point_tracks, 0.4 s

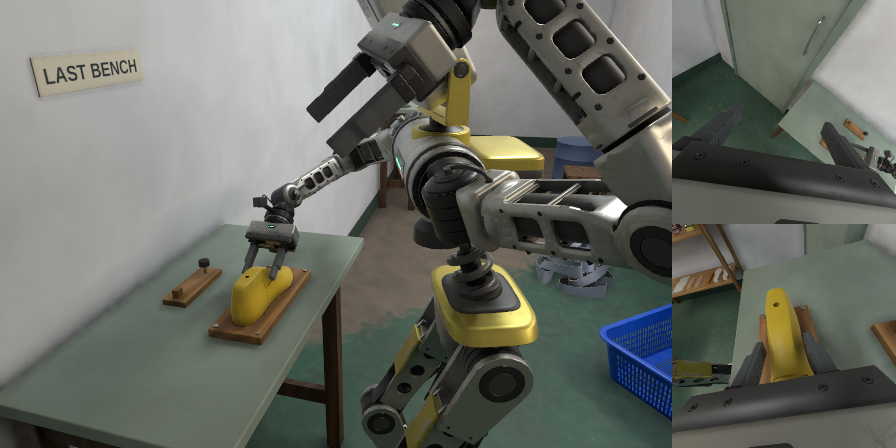R -169 107 1071, -23 82 -53, -96 -10 27, 53. L -6 -100 480, -73 66 17, -20 -45 87, 110. Base. Camera 592, -2 -92 -38
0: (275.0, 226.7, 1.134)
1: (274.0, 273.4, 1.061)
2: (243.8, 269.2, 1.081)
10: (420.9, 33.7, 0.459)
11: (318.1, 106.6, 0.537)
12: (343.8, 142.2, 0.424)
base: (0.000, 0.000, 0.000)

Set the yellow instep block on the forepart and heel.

0: (274.7, 230.9, 1.135)
1: (271.9, 277.8, 1.064)
2: (245.8, 274.2, 1.081)
10: (420.0, 33.7, 0.459)
11: (317.3, 106.7, 0.537)
12: (342.8, 142.3, 0.423)
